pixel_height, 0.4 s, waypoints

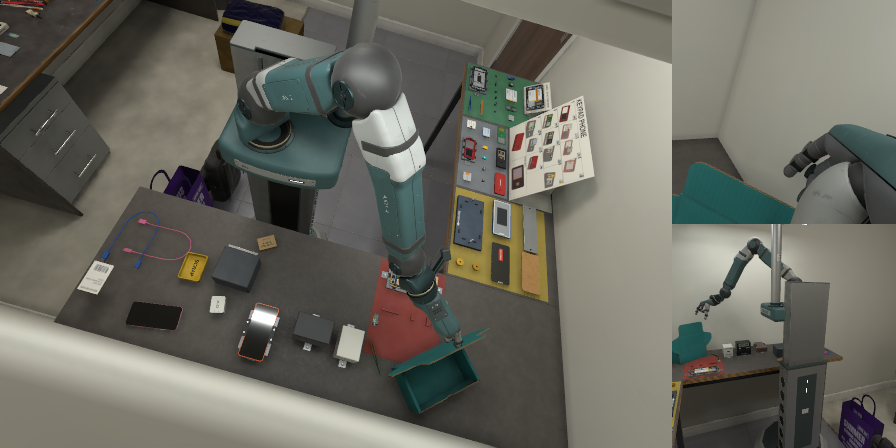R 370 766 118, 42 90 -5, 34 -21 -92, 56, tips 15 -2 124, 16 95 125, 6 43 75. Base. Camera 1102, 12 89 43, 99 -14 0

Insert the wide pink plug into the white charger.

R408320304493500511473t501519483i501480482m500500500 B500500500
